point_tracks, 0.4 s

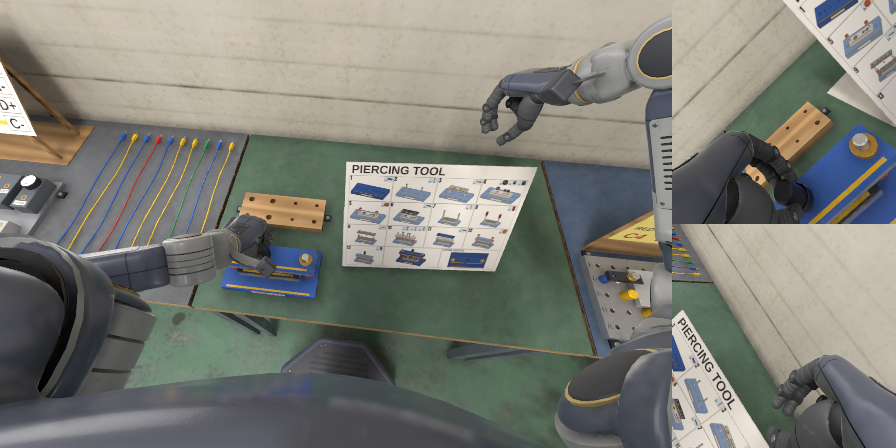R 284 -163 505, 0 47 88, -37 -82 44, 17, tips 15 31 125, 23 63 125, 6 63 125, -10 40 66, -21 39 60. L -172 57 657, 0 48 88, -26 85 -46, 17, tips 16 -30 124, 25 -62 126, 6 -61 125, -9 -40 62, -21 -39 57. Base. Head 8 62. Camera 764, 0 -47 -88
0: (539.3, 65.3, 0.400)
1: (502.9, 137.8, 0.497)
2: (489.9, 123.5, 0.513)
3: (0.015, 0.031, 0.125)
4: (0.023, 0.063, 0.125)
5: (0.006, 0.063, 0.125)
6: (-0.010, 0.040, 0.066)
7: (-0.021, 0.039, 0.060)
10: (245.6, 223.0, 0.551)
11: (256.6, 255.3, 0.648)
12: (262.7, 240.8, 0.665)
13: (0.016, -0.030, 0.124)
14: (0.025, -0.062, 0.126)
15: (0.006, -0.061, 0.125)
16: (-0.009, -0.040, 0.062)
17: (-0.021, -0.039, 0.057)
base: (0.000, 0.000, 0.000)
head: (0.139, 1.081)

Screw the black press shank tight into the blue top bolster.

0: (539.6, 65.3, 0.400)
1: (503.2, 137.8, 0.498)
2: (490.2, 123.4, 0.514)
4: (0.024, 0.062, 0.126)
10: (245.3, 222.9, 0.550)
11: (257.4, 252.1, 0.651)
12: (262.4, 243.6, 0.661)
13: (0.016, -0.042, 0.121)
14: (0.023, -0.052, 0.123)
15: (0.006, -0.056, 0.123)
16: (-0.010, -0.040, 0.058)
17: (-0.021, -0.040, 0.054)
